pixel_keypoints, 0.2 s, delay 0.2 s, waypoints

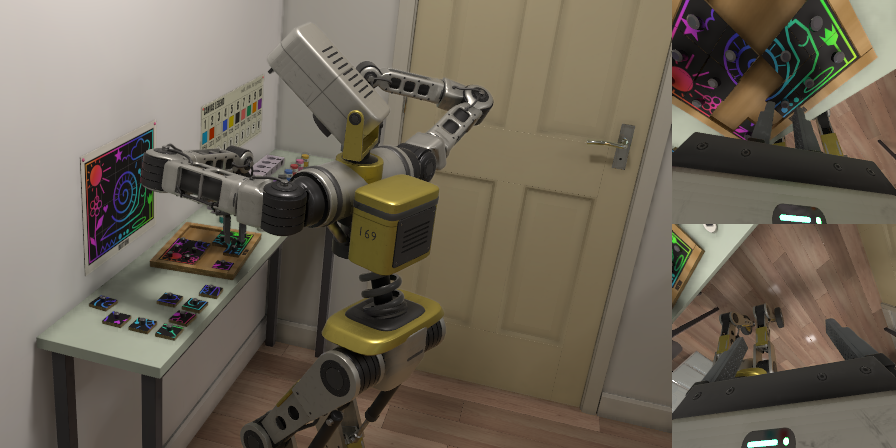R 63 -185 2094, -9 92 39, 65 -25 72, 110. L -259 34 2028, -9 92 39, 92 -7 38, 26. Base. Camera 904, 9 -92 -39

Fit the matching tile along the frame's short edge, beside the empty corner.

R527327500 L388455464395521466378527461 B500500500
